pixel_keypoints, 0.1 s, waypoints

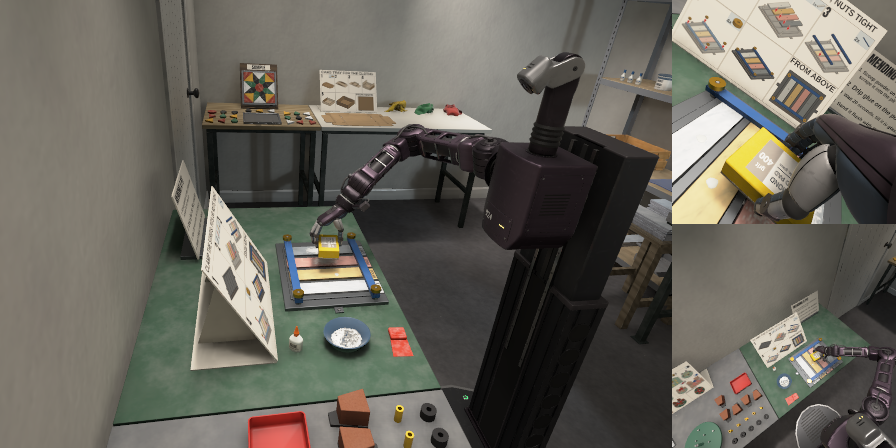R -24 58 1332, -3 95 31, -98 4 -22, 54, tips 14 5 105, 17 73 105, 3 71 105, -11 69 102, -23 68 92. Base. Camera 765, 7 -88 -46

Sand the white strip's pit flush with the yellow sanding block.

R498486453507544453486546454t501541489i500476497m501488498r500496500l500499500 B500500500
